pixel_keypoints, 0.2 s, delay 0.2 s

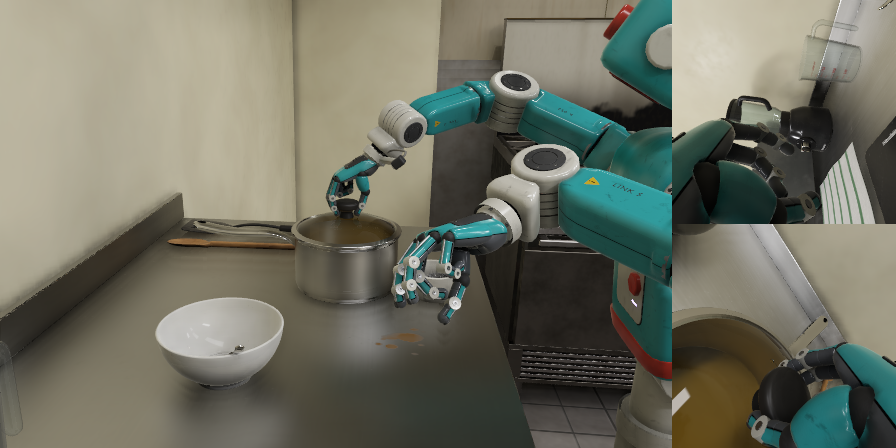R 18 -22 924, -6 97 25, -100 -4 -6, 20, tips 12 16 81, 15 47 82, 2 44 82, -6 28 37, -14 28 34. L 76 69 478, -29 92 -27, 90 36 25, 14, tips 10 -14 82, 14 -53 82, 4 -23 65, -8 -53 80, -12 -22 41. Camera 396, 0 -95 -31

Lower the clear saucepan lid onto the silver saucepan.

R514367500517478499502478500t500521493i499490498m502482491r500500500l500500500 L622431501602630499573613502t500500500i500500500m500500501l500500500
